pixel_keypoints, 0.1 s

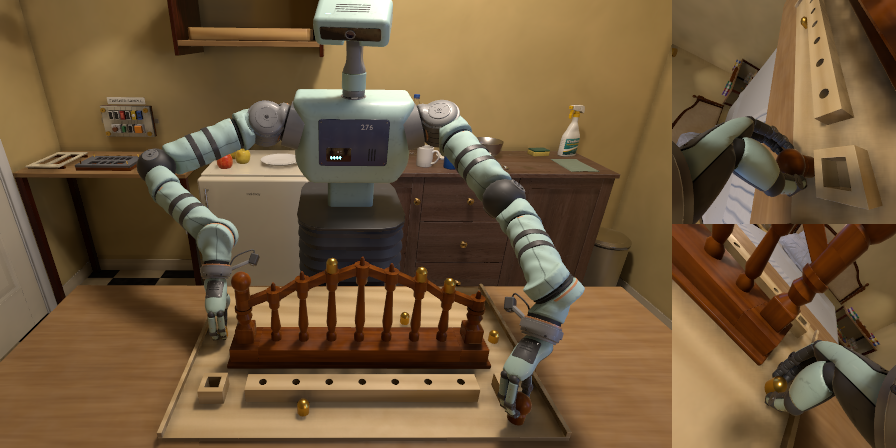R -248 233 883, -1 91 42, 1 42 -91, 16, tips 13 23 105, 20 52 106, 6 51 106. L 308 302 689, 13 95 27, 76 -27 59, 33, tips 13 -14 105, 20 -58 106, 5 -60 105. Base. Camera 611, 1 -91 -42

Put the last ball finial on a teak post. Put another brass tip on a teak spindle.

R378580492387646485384655501t501512496i499497498m499495497 L680660490686744486676761498t501491499i499505499m500505499 B500500500
